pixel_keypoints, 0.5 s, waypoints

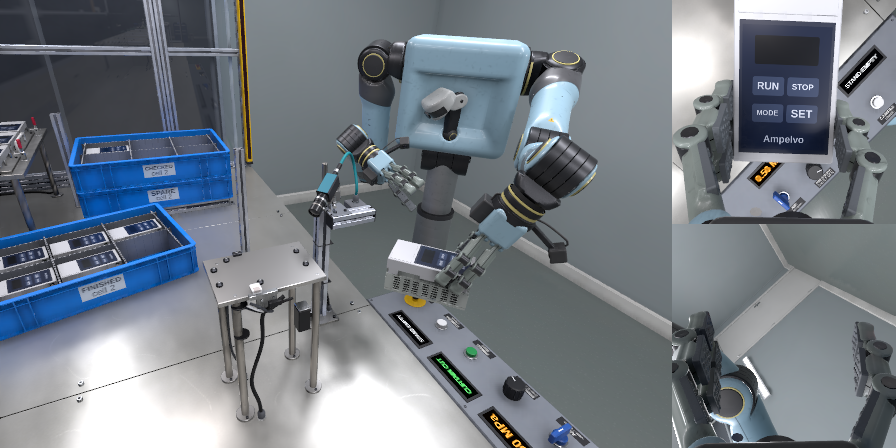R 189 -58 922, 64 68 -36, 12 37 92, 94. L 195 79 652, -47 68 56, 37 -42 83, 68. Camera 1486, 5 -88 -47

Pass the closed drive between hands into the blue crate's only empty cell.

R547378469583407469580441465 L676437448624503450619536458
